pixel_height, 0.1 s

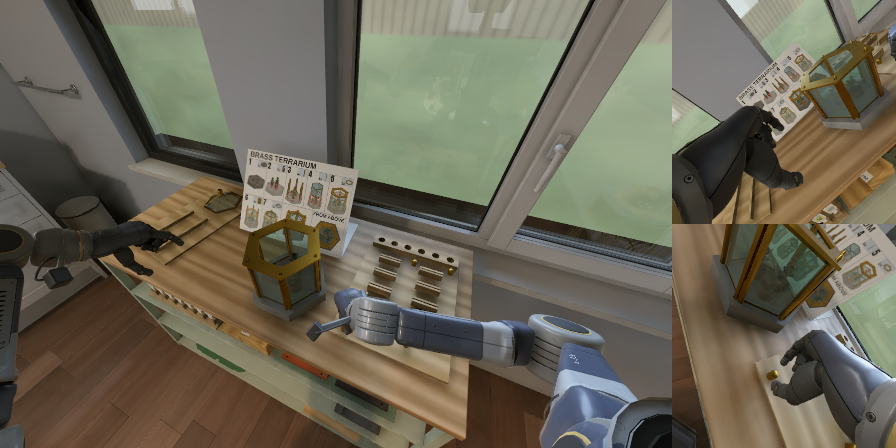R 22 602 316, 0 100 0, -27 0 96, 16, tips 15 25 124, 15 68 125, 6 43 74, -10 40 66, -21 39 60. L -411 448 399, 22 94 26, -60 34 -73, 51, tips 15 -2 124, 15 -92 125, 6 -44 74, -10 -40 66, -21 -39 60. Base. Camera 650, 0 65 76, 100 0 0

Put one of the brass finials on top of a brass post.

R343324032500499501501t500500500i500500500m500500501r500500501l501500500 L163255202500500500501t500500500i500500500m500500500r500500500l500500500 B500500500
